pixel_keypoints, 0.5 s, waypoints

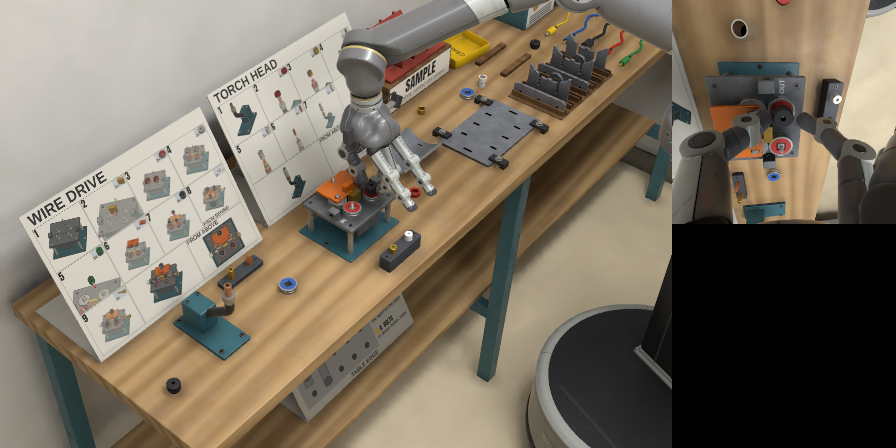R 71 -87 1924, 7 78 62, 74 38 -56, 28, tips 0 -27 175, 30 125 157, 0 25 178, -30 125 157. Base. Camera 2221, 0 -74 -68

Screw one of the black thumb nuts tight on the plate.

R535356502532425501537442499t500501500i500499501m500492500r500500500
